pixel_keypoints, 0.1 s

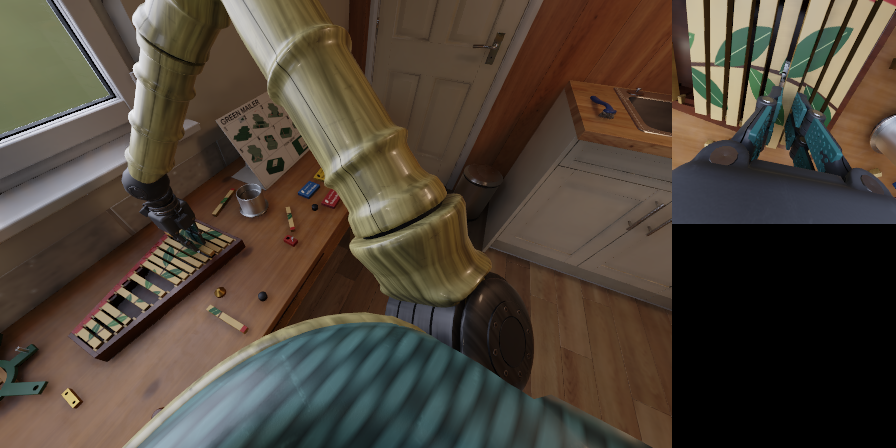R -433 53 728, 1 65 76, 44 -68 58, 15. Base. Head -46 49. Camera 1394, 0 -65 -76

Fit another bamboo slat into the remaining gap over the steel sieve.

R337486508354531511362521503 B500500500
